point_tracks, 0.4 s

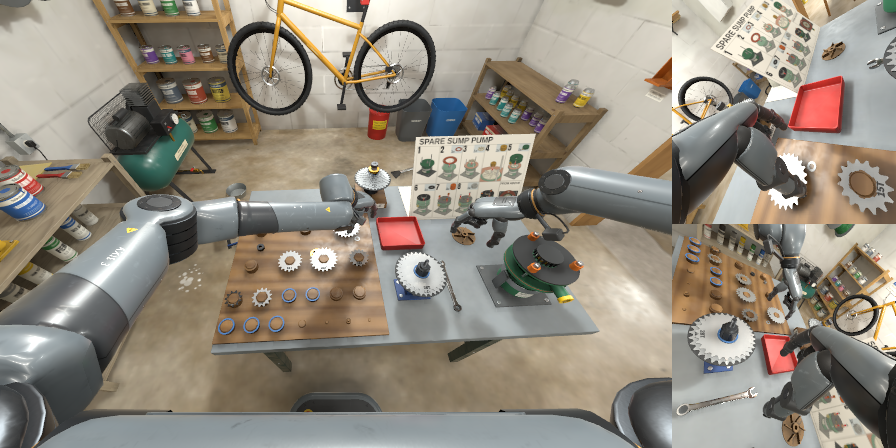R 357 27 625, 1 64 77, -80 -46 39, 50, tips 16 1 124, 28 91 125, 6 44 75, -13 40 66. L 80 -11 776, -2 61 79, -71 55 -44, 57, tips 17 3 124, 28 -96 125, 6 -44 75, -13 -40 66. Base. Head 0 50. Camera 706, 0 -64 -77
0: (495.1, 200.5, 0.532)
1: (485.8, 239.8, 0.611)
2: (458.5, 227.0, 0.638)
3: (0.016, 0.001, 0.124)
4: (0.028, 0.091, 0.125)
5: (0.006, 0.044, 0.075)
6: (-0.013, 0.040, 0.066)
10: (364.0, 193.6, 0.681)
11: (351.5, 226.3, 0.759)
12: (367.3, 213.4, 0.793)
13: (0.017, 0.003, 0.124)
14: (0.028, -0.096, 0.125)
15: (0.006, -0.044, 0.075)
16: (-0.013, -0.040, 0.066)
base: (0.000, 0.000, 0.000)
head: (-0.001, 0.880)

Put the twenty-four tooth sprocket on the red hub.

0: (495.2, 200.6, 0.532)
1: (485.9, 239.9, 0.611)
2: (458.6, 227.1, 0.638)
3: (0.017, 0.002, 0.124)
10: (347.5, 188.4, 0.737)
11: (338.1, 220.2, 0.813)
12: (353.2, 208.3, 0.848)
13: (0.017, 0.004, 0.124)
15: (0.006, -0.044, 0.074)
head: (-0.003, 0.880)
